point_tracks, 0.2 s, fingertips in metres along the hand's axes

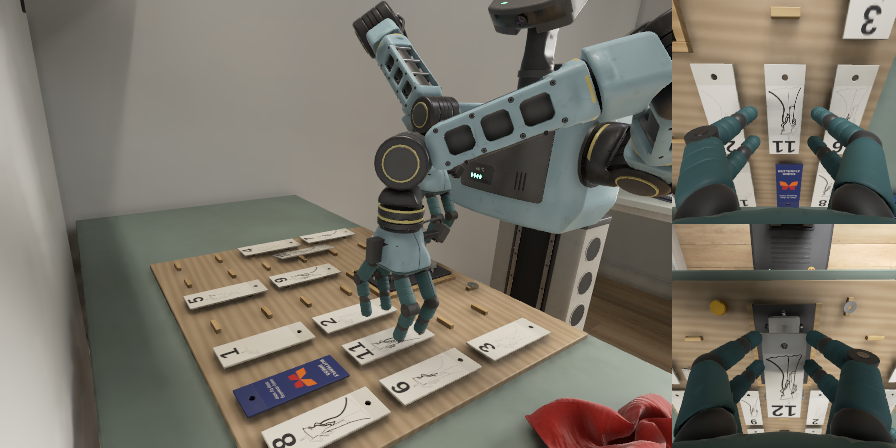R 174 11 808, -3 95 31, 54 28 -79, 44, tips 19 -30 131, 19 30 131, -19 30 131, -19 -30 131. L 80 130 575, -3 95 31, 54 27 -80, 55, tips 19 36 131, 19 -36 131, -19 -35 131, -19 36 131. Base. Camera 357, 3 -95 -31
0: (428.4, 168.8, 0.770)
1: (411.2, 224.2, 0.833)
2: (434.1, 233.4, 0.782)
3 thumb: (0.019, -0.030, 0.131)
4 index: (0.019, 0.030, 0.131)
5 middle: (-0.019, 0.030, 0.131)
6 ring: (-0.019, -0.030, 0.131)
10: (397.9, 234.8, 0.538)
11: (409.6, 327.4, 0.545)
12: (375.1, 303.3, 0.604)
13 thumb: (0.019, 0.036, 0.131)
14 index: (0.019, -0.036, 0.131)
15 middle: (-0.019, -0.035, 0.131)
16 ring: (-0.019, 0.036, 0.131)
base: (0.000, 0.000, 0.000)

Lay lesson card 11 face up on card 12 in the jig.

0: (428.3, 171.0, 0.772)
1: (413.6, 227.2, 0.828)
2: (431.2, 234.4, 0.789)
3 thumb: (0.019, -0.025, 0.130)
4 index: (0.019, 0.022, 0.129)
5 middle: (-0.019, 0.022, 0.129)
6 ring: (-0.019, -0.022, 0.129)
10: (397.0, 246.5, 0.543)
11: (408.7, 338.1, 0.550)
12: (374.5, 313.2, 0.610)
15 middle: (-0.019, -0.036, 0.131)
